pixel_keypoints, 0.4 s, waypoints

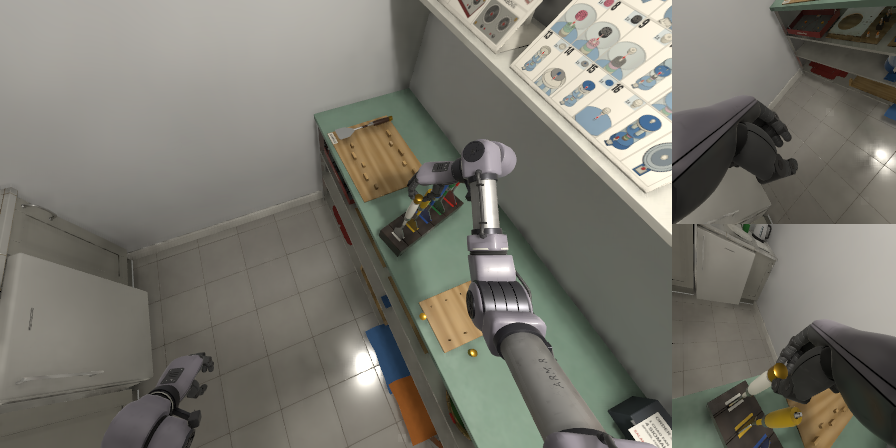R 251 -82 775, -5 46 88, -92 -37 15, 15, tips 15 32 124, 22 65 125, 5 59 125, -12 43 55, -28 40 51. L -339 399 672, 3 62 79, 7 78 -62, 26, tips 15 -26 124, 22 -68 126, 5 -68 126, -11 -40 66, -27 -38 59. Base. Camera 993, 0 -44 -90

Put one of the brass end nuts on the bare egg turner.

R597420500585460503579457500t501511497i499491497m500498499r500499501l500500500 L347715500367746496372710503t500500500i500500500m500500500r500500500l500500499 B500500500
